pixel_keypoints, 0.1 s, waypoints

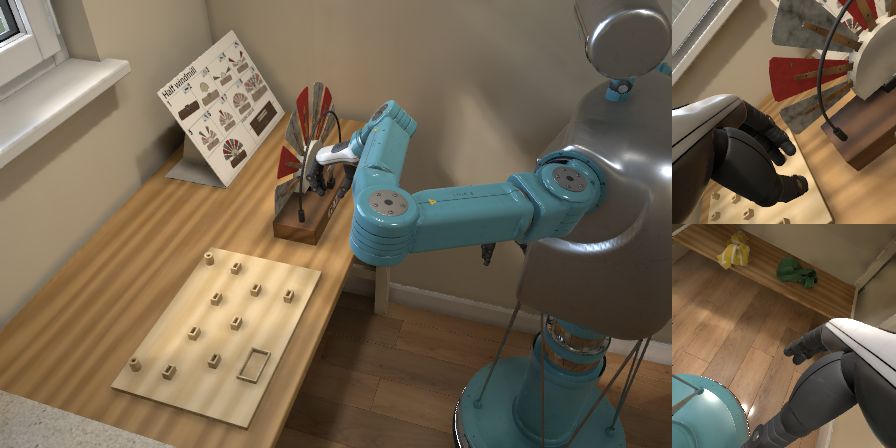R 454 98 1479, 17 94 31, -87 0 50, 96, tips 15 -12 123, 21 106 124, 4 106 125. L -9 -72 1187, -9 75 66, 95 27 -17, 24, tips 15 -27 125, 21 -67 126, 4 -66 125. Base. Camera 1736, -2 -76 -65

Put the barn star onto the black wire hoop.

R667490500 L497381489505458489482450490t500500500m500500500 B501500500
